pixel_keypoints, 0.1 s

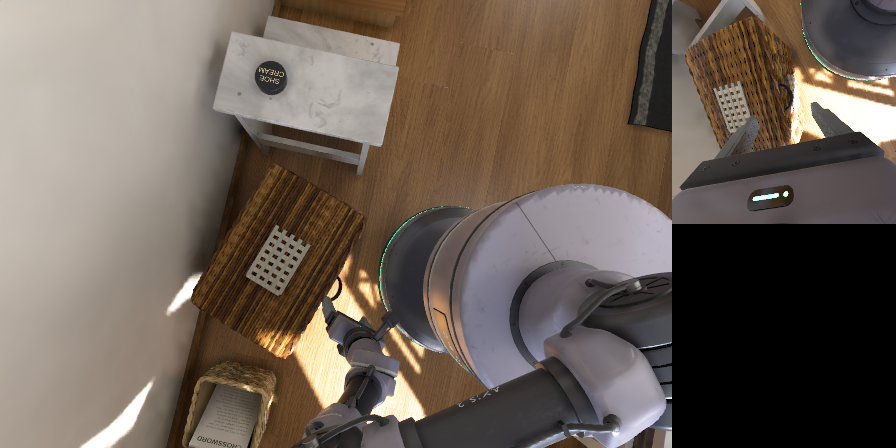R 21 205 968, -16 -19 97, 83 51 24, 90. Camera 1441, -1 -7 -100

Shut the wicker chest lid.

done
